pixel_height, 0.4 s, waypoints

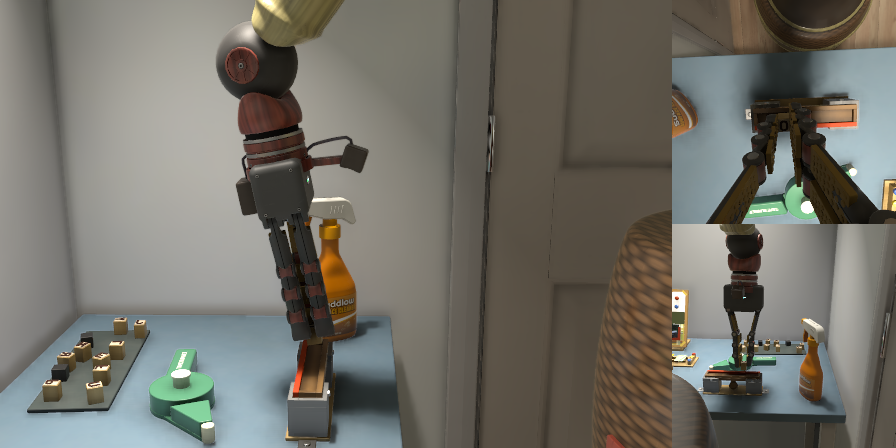R -29 288 750, 18 98 -1, -4 0 -100, 12. Base. Camera 381, 0 24 97, 100 1 0

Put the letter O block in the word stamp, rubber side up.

R310326081500500500488
